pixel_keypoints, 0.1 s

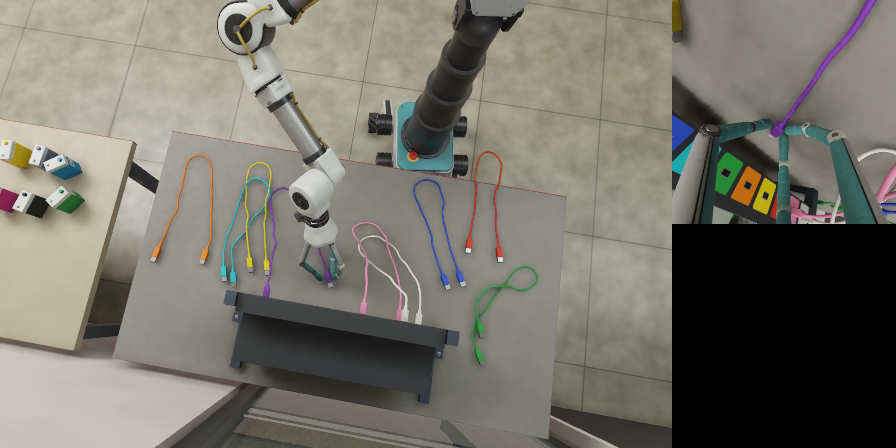R -13 135 1201, 15 72 68, 96 -28 8, 17, tips 0 -29 200, 6 4 199, -7 4 199. Base. Camera 1218, 0 -20 -98

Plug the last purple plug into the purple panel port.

R487528501487577501502570501t500500500i504500501m500500500 B500500500
